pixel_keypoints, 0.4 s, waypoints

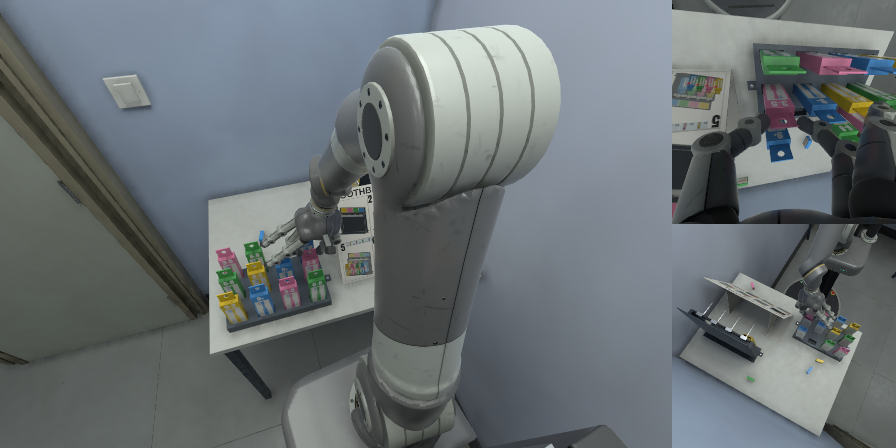R -71 71 792, -23 61 76, -94 7 -34, 35, tips 0 -31 176, 30 114 166, 0 28 178, -30 117 163. Base. Head -23 49. Camera 819, 0 -66 -75

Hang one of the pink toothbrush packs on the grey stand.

R481493490480533488465536494t500504499i500502498m500495499r500492506 E501500
